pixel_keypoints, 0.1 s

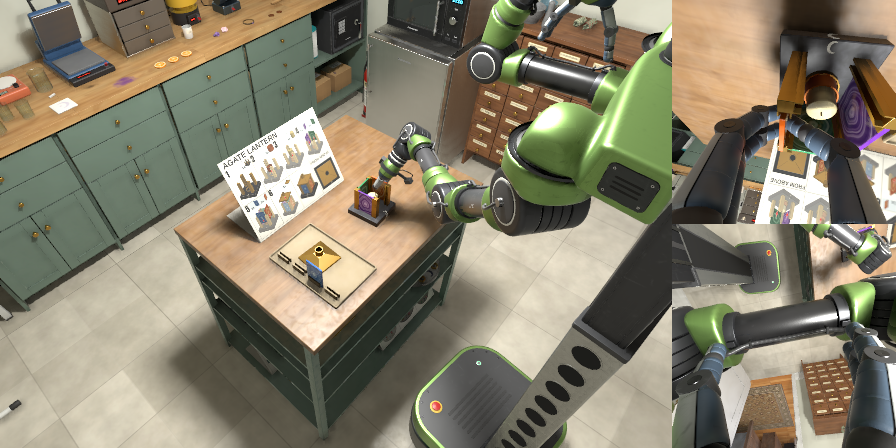R 526 -396 977, 3 67 74, -66 -55 52, 126, tips 0 -75 146, 12 74 147, -12 74 147. L 153 -143 1553, -21 35 91, -62 67 -40, 0, tips 0 9 144, 12 -6 146, -12 -7 146. Base. Camera 2025, -3 -67 -74

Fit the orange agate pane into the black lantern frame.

L554417504541443504544438504t500476486i500524486m500521488 B500500500
